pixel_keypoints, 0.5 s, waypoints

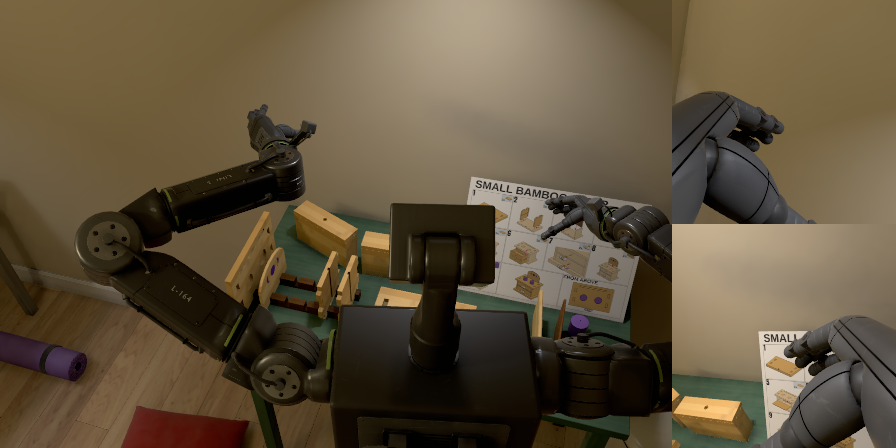R 422 -10 1283, -73 28 62, 34 -64 69, 81, tips 13 -10 103, 18 89 104, 3 90 105, -11 90 102, -24 88 86. L -97 -192 1225, 37 -30 88, 84 51 -18, 81, tips 13 10 103, 18 -89 104, 3 -89 105, -11 -90 102, -24 -88 86. Base. Camera 1342, -6 -71 -70

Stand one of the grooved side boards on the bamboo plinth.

R769464500707516500713468500 L418364501470366500426328500 B510641454
